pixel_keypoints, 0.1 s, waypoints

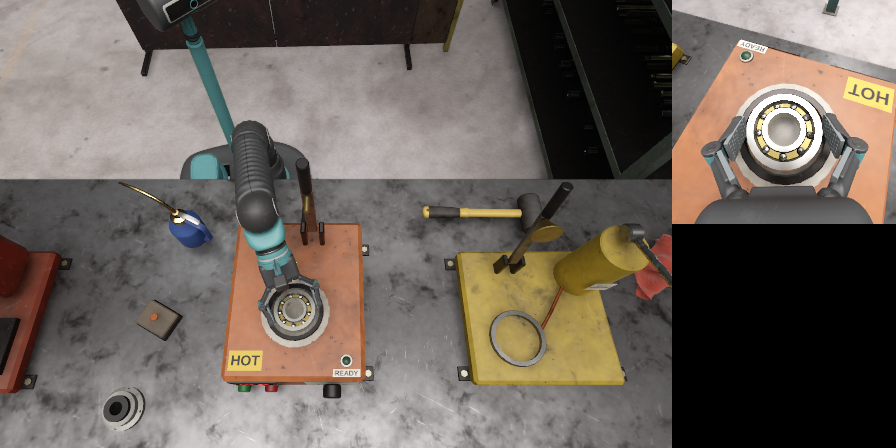R -85 188 836, 28 90 33, -93 34 -15, 91. Camera 994, 0 -42 -91

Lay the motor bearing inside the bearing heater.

R440557501484616501432646500
